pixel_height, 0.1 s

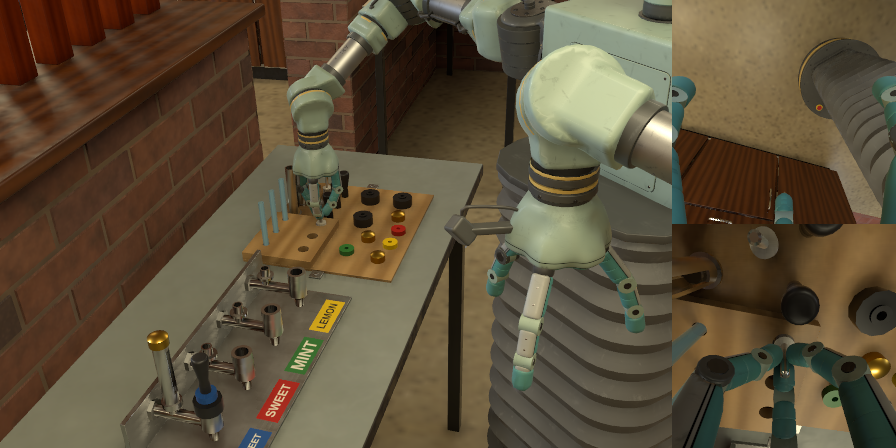R -85 801 1414, 0 100 0, 79 0 -62, 4, tips 0 -10 147, 9 5 147, -8 5 147. L 178 496 622, 0 100 0, -50 0 87, 142, tips 0 82 147, 71 -41 147, -71 -41 147. Base. Camera 849, -3 51 86, 100 6 0

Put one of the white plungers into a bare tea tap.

R319209049500500500496t500507495i490494493m510494493 L549324354 B500500500
